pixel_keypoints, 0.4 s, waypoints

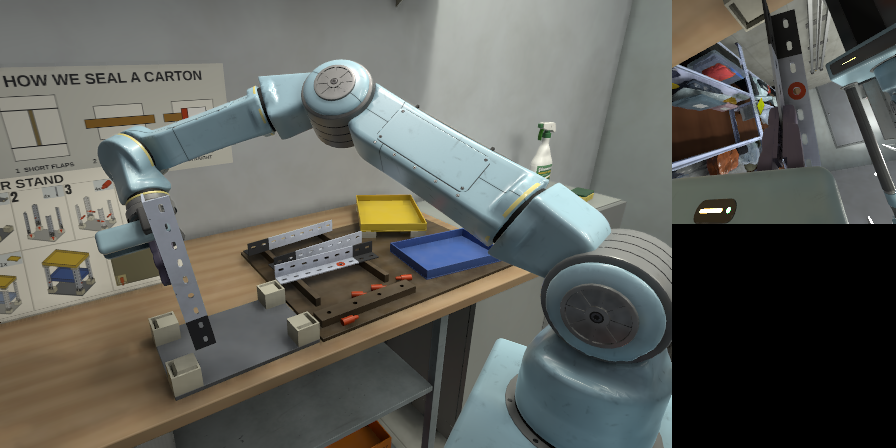R -235 72 594, 38 90 -23, 89 -29 34, 2. Base. Camera 480, -1 -93 -38

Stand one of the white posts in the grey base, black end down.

R298476485314590472327585475 B500500500
